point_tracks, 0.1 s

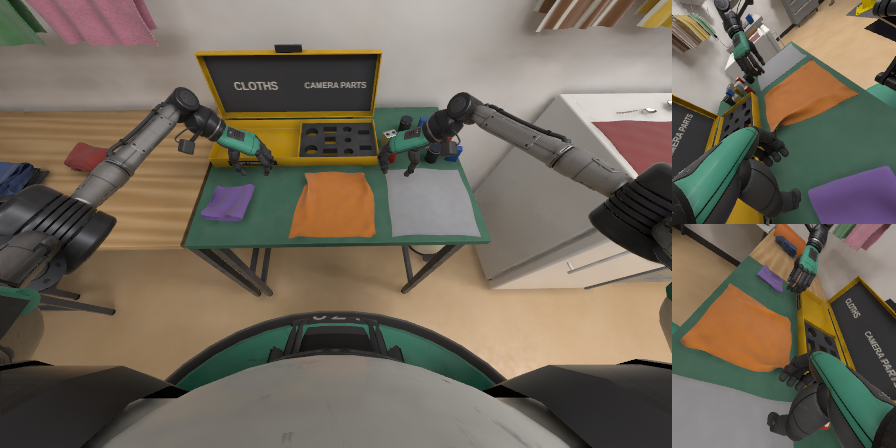R 175 -155 650, 3 51 86, -95 -24 17, 46, tips 15 16 124, 21 77 125, 4 77 125, -13 77 122, -27 80 110. L -239 -155 657, -4 50 87, -99 8 -9, 48, tips 15 -16 124, 21 -78 125, 4 -79 125, -12 -78 122, -28 -80 109. Base. Head 0 57. Camera 566, 0 -50 -87
0: (405.2, 134.5, 0.547)
1: (406.6, 171.9, 0.644)
2: (383.9, 167.3, 0.656)
3: (0.015, 0.016, 0.124)
4: (0.021, 0.077, 0.125)
5: (0.004, 0.077, 0.125)
6: (-0.013, 0.077, 0.122)
7: (-0.027, 0.080, 0.110)
10: (240.0, 136.1, 0.553)
11: (241.7, 171.0, 0.654)
12: (265.4, 169.6, 0.660)
13: (0.015, -0.016, 0.124)
14: (0.021, -0.078, 0.125)
15: (0.004, -0.079, 0.125)
16: (-0.012, -0.078, 0.122)
17: (-0.028, -0.080, 0.109)
base: (0.000, 0.000, 0.000)
head: (-0.002, 0.998)

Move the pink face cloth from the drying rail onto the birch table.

0: (406.6, 135.8, 0.533)
1: (406.6, 175.2, 0.629)
2: (384.3, 168.1, 0.643)
4: (0.021, 0.077, 0.126)
5: (0.004, 0.077, 0.126)
6: (-0.013, 0.078, 0.122)
7: (-0.027, 0.080, 0.109)
10: (224.2, 139.0, 0.543)
11: (229.1, 174.0, 0.644)
12: (253.3, 172.5, 0.649)
13: (0.015, -0.015, 0.124)
14: (0.021, -0.079, 0.125)
head: (0.001, 0.998)
